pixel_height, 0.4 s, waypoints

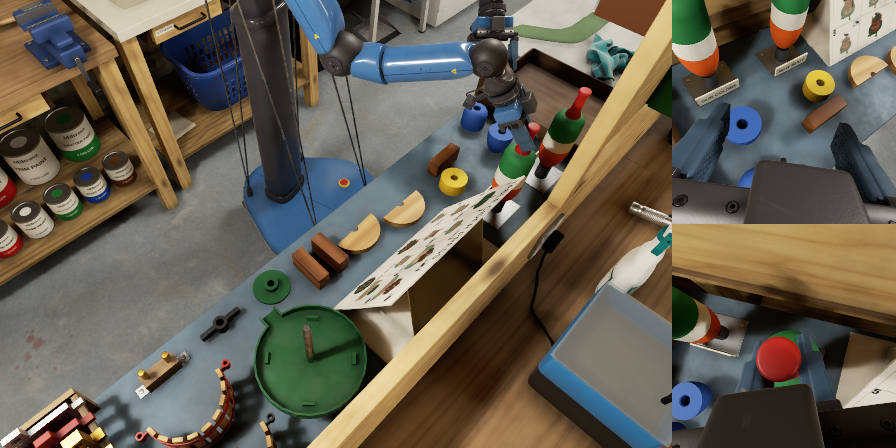R 431 757 756, 57 79 -23, -37 0 -93, 26. L 409 774 1039, 3 62 -79, -100 0 -3, 94. Base. Camera 1013, 0 82 57, 100 0 0

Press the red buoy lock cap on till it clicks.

R527138261501500503474 L492066240 B500500500
